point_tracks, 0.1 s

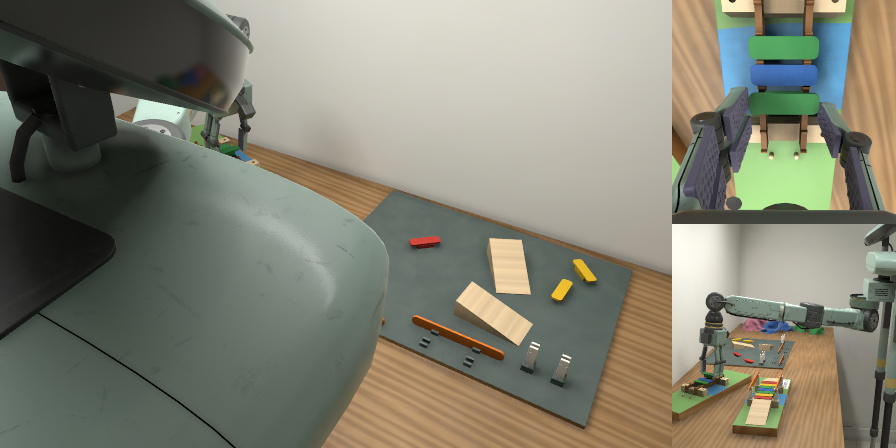R -223 -159 1218, -11 73 68, 79 -35 51, 57. Base. Camera 693, 2 -80 -60
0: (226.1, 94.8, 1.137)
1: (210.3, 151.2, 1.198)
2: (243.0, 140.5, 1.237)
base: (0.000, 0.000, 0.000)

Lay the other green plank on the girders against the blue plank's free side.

0: (226.1, 95.6, 1.138)
1: (212.4, 151.2, 1.202)
2: (241.2, 141.7, 1.236)
